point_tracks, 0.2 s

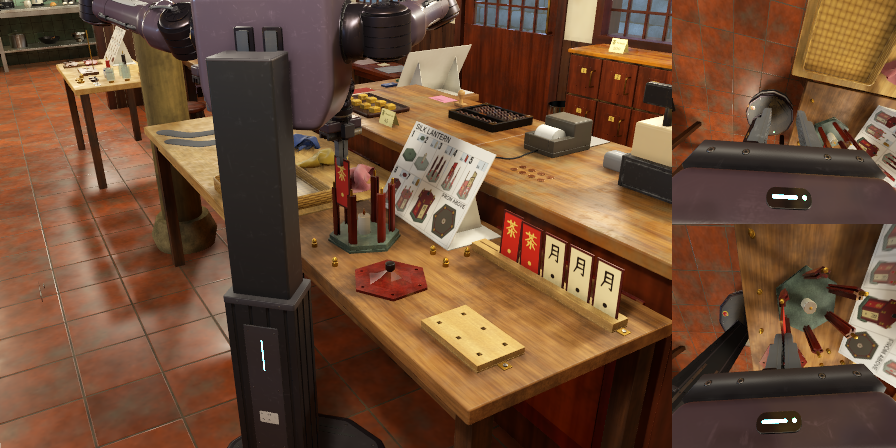R 16 -176 1750, 4 91 41, 83 -26 50, 2. L -344 -342 1811, 4 91 41, 82 -27 51, 36. Base. Camera 826, -4 -91 -41
0: (339.3, 118.0, 1.700)
1: (337.6, 161.0, 1.744)
2: (344.0, 159.3, 1.755)
10: (211.0, 62.6, 1.762)
11: (224.9, 103.1, 1.825)
12: (207.2, 106.4, 1.797)
base: (0.000, 0.000, 0.000)

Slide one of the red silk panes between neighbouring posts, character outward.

0: (339.8, 132.9, 1.718)
1: (338.3, 175.0, 1.762)
2: (344.1, 173.4, 1.772)
10: (211.1, 62.5, 1.762)
11: (225.0, 103.0, 1.826)
12: (207.3, 106.3, 1.797)
